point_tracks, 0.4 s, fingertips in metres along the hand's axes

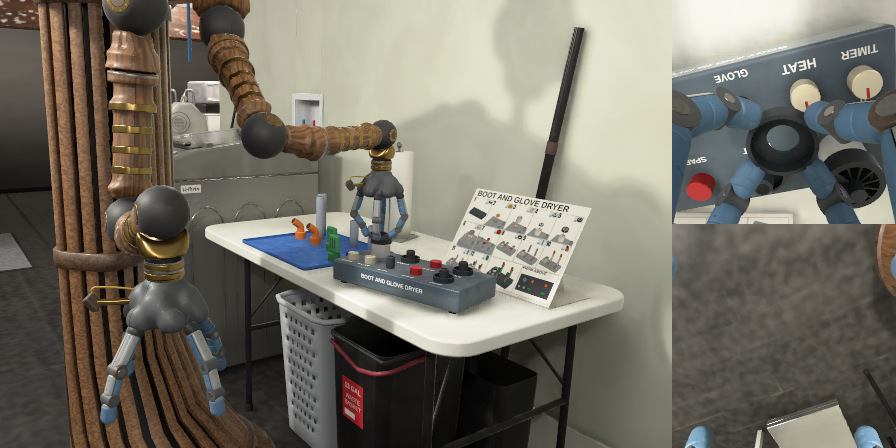R -268 258 973, -2 98 20, 58 -16 80, 195, tips 0 -110 179, 109 0 179, 0 109 179, -109 0 179. L 124 23 1769, -3 98 20, -98 -6 17, 52, tips 0 35 178, 36 0 178, 0 -37 178, -35 0 178. Base. Camera 547, 2 -98 -20
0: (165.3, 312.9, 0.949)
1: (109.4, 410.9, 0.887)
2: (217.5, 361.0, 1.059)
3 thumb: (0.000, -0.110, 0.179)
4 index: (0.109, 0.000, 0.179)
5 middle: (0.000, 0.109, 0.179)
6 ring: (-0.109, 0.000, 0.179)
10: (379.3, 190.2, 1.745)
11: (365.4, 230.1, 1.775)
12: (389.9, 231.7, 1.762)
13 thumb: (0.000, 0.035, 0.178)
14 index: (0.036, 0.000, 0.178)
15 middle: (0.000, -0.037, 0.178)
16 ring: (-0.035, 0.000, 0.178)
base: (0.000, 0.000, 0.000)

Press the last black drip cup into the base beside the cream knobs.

0: (165.3, 312.9, 0.949)
1: (109.6, 410.9, 0.887)
2: (217.5, 361.0, 1.060)
10: (390.7, 203.2, 1.717)
11: (379.3, 243.8, 1.746)
12: (399.1, 245.0, 1.736)
13 thumb: (0.000, 0.028, 0.175)
14 index: (0.026, 0.000, 0.174)
15 middle: (0.000, -0.026, 0.174)
16 ring: (-0.025, 0.000, 0.174)
